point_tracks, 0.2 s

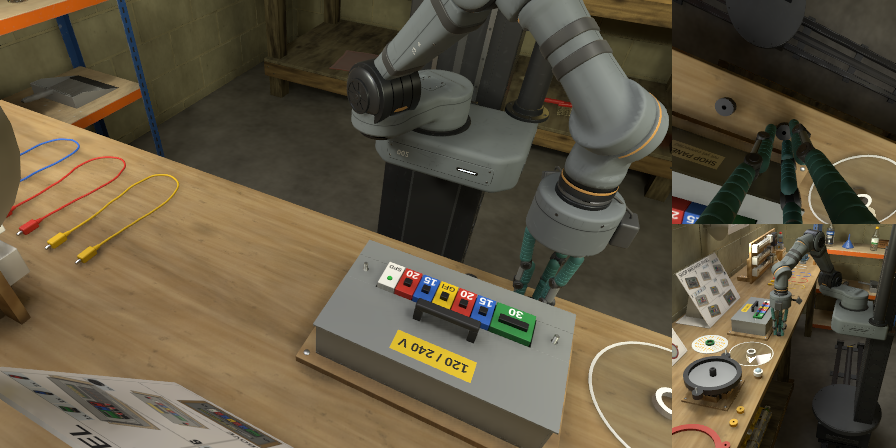R 293 113 696, -3 75 66, 78 -39 49, 24. Camera 1401, 3 -75 -66
0: (559.1, 239.9, 0.617)
1: (522.6, 305.2, 0.686)
2: (539.3, 291.5, 0.707)

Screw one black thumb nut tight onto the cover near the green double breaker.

0: (564.2, 229.4, 0.605)
1: (528.6, 295.3, 0.676)
2: (541.5, 284.7, 0.692)
